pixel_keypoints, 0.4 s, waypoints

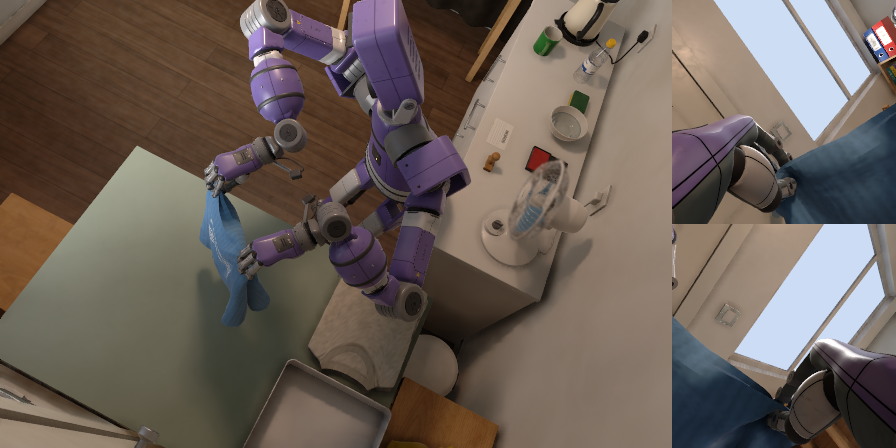R -281 -78 1282, -59 51 63, -69 10 -72, 1, tips 18 33 124, 22 50 125, 4 48 126, -13 47 122. L -196 91 1225, -59 50 63, 69 -10 72, 0, tips 19 -44 122, 26 -60 126, 4 -59 126, -13 -53 122. Base. Camera 2426, 16 -39 -91

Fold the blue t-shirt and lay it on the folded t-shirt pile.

R404406500383449498378450502t501534485i496478488m502488493r500500500 L440520500415557498410560502t501476487i494521491m501513494r500501500 B495500511
